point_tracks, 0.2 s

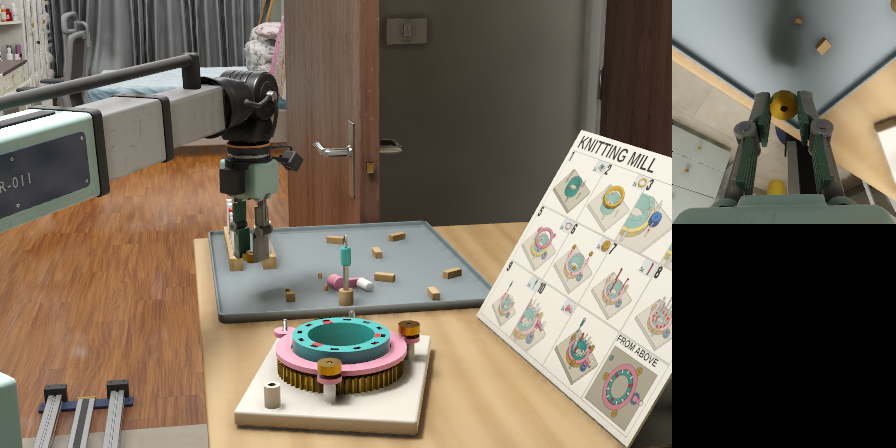R -125 37 1465, 1 97 25, 79 15 -60, 24. Base. Camera 479, -1 -97 -24
0: (248.1, 168.3, 1.436)
1: (239.7, 245.6, 1.478)
2: (261.6, 250.4, 1.452)
base: (0.000, 0.000, 0.000)

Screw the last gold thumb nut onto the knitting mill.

0: (255.1, 170.6, 1.377)
1: (251.3, 253.0, 1.409)
2: (263.6, 254.6, 1.401)
